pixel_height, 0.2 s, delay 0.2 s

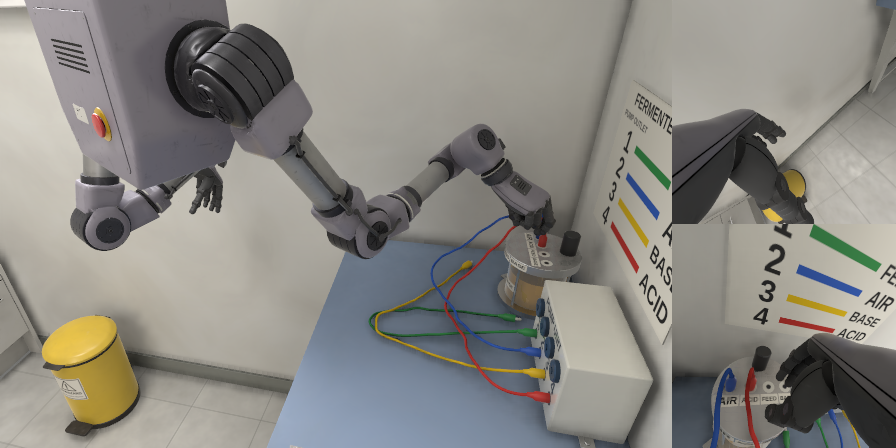R 405 501 833, 23 96 16, 74 -7 -66, 33, tips 17 19 125, 22 67 125, 5 67 125, -11 40 66, -27 38 59. L -382 559 1068, -32 88 -35, -21 -43 -88, 96, tips 15 12 123, 26 -105 124, 5 -106 125, -16 -106 122, -40 -102 103. Base. Camera 713, -2 50 86, 100 4 0

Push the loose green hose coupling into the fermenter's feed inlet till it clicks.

R512206261470451493492t498508500i500500500m500500500r500500500l500500500 L203208154 B500500500
